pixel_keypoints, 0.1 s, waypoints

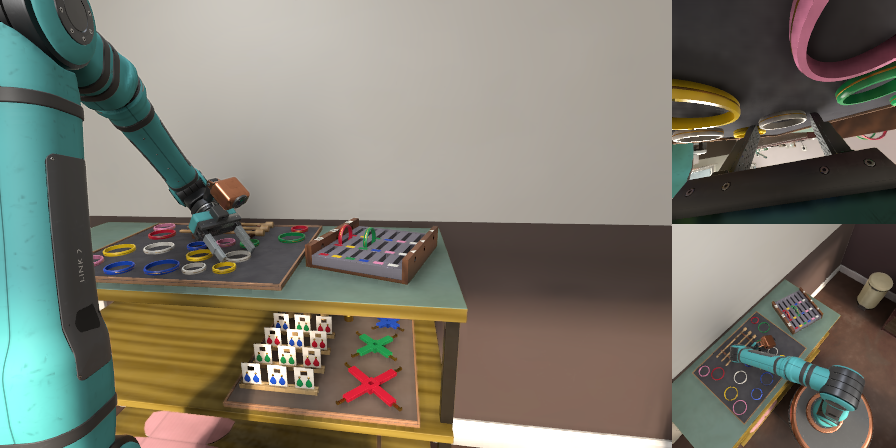R -237 65 874, 62 71 -32, 64 -22 74, 71. Camera 314, -3 -96 -27

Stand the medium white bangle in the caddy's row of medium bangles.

R374486500386547505413533495
